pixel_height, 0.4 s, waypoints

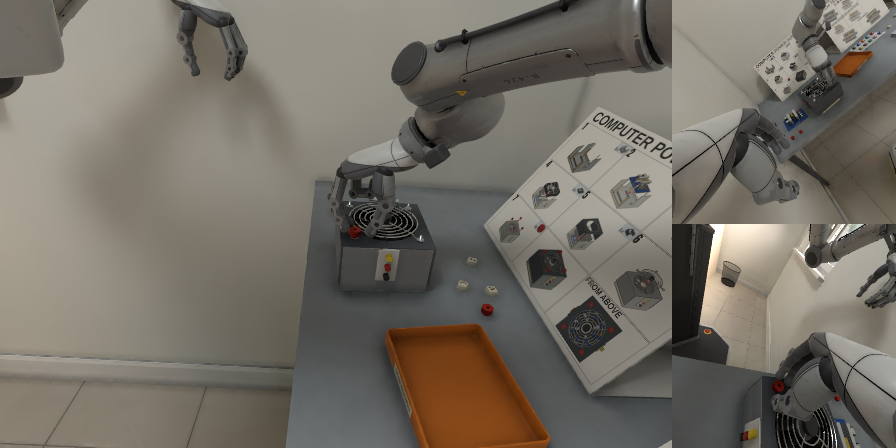R 56 325 560, -3 100 1, -90 -3 43, 22, tips 15 31 134, 25 69 135, 7 70 135, -11 45 65. L -223 167 836, 0 100 0, -100 0 10, 49, tips 13 -18 134, 25 -84 135, 6 -84 135, -11 -84 131. Base. Camera 438, 3 50 86, 100 -7 0

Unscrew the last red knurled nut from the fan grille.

R355224113502578501501t500500500i500500500m500500500r500499506 L211069270500500500501t500500500i500500500m500500500r500500500 B500500500
